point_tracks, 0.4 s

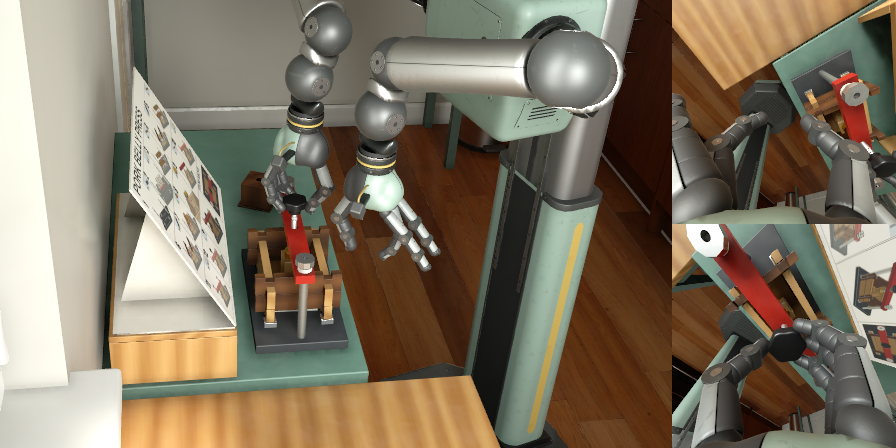R -67 -40 1625, -11 82 56, -93 -28 24, 37, tips 0 -25 144, 23 19 145, 0 30 147, -23 17 145. L 51 35 1511, -6 84 55, -92 -26 30, 38, tips 0 29 145, 23 -102 129, 0 -27 146, -23 -103 129. Base. Camera 1078, 6 -83 -55
0: (302.2, 139.0, 1.558)
1: (311.4, 204.6, 1.618)
2: (280.9, 195.3, 1.632)
3: (0.000, -0.025, 0.144)
4: (0.023, 0.019, 0.145)
5: (0.000, 0.030, 0.147)
6: (-0.023, 0.017, 0.145)
10: (373.2, 180.2, 1.446)
11: (350.3, 240.2, 1.520)
12: (384.0, 249.8, 1.503)
13: (0.000, 0.029, 0.145)
14: (0.023, -0.102, 0.129)
15: (0.000, -0.027, 0.146)
16: (-0.023, -0.103, 0.129)
base: (0.000, 0.000, 0.000)

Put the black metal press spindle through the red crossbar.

0: (301.8, 143.9, 1.563)
1: (307.0, 208.0, 1.625)
2: (284.5, 201.1, 1.635)
3: (0.000, -0.002, 0.135)
4: (0.023, 0.010, 0.142)
5: (0.000, 0.008, 0.141)
6: (-0.023, 0.010, 0.142)
10: (373.1, 180.2, 1.446)
11: (350.4, 240.3, 1.520)
12: (383.8, 249.8, 1.503)
15: (0.000, -0.026, 0.146)
16: (-0.023, -0.102, 0.129)
